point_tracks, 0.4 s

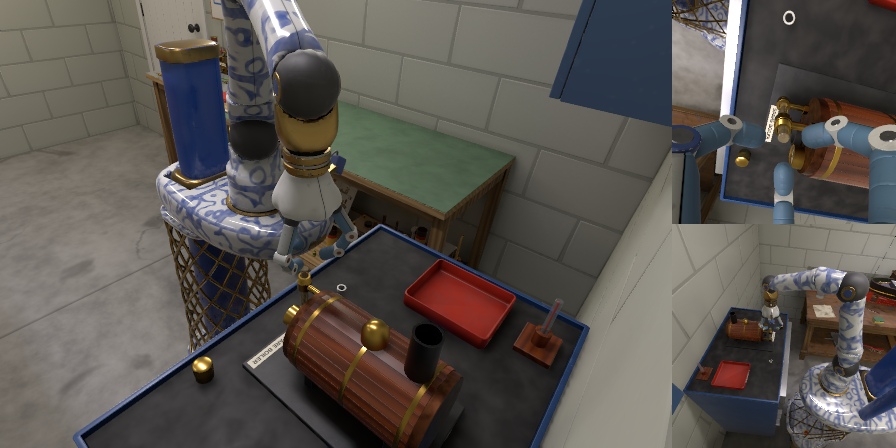R -43 50 590, -4 82 58, 55 50 -67, 35, tips 0 -26 132, 22 13 132, -22 13 132. Base. Camera 540, 5 -82 -57
0: (305.9, 186.4, 0.521)
1: (296.9, 246.9, 0.609)
2: (315.6, 267.7, 0.572)
3: (0.000, -0.026, 0.132)
4: (0.022, 0.013, 0.132)
5: (-0.022, 0.013, 0.132)
base: (0.000, 0.000, 0.000)

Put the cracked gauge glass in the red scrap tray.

0: (303.9, 189.1, 0.519)
1: (295.0, 249.8, 0.606)
2: (312.9, 270.8, 0.569)
